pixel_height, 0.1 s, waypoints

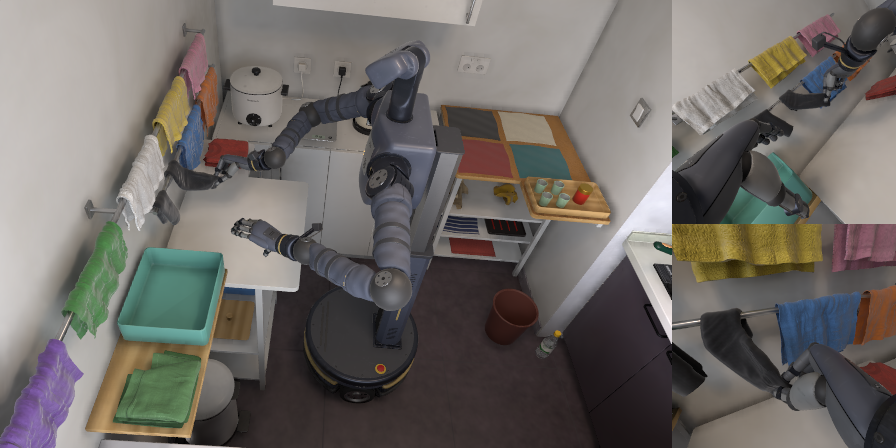R -304 1136 1234, -60 68 -42, -73 -25 64, 0, tips 15 39 125, 17 52 126, 7 45 63, -10 43 56, -22 42 51. L -146 1112 960, -49 82 30, 70 57 -43, 96, tips 15 12 123, 21 -106 124, 4 -106 125, -13 -107 122, -28 -103 103. Base. Camera 1370, 7 73 68, 100 -9 0

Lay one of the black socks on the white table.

R220176240527483505501t503529487i505473486m500499501r499500500l500500500 L252238257500500500500t500499500i500500500m500500500r500500500l500499499 B500500500
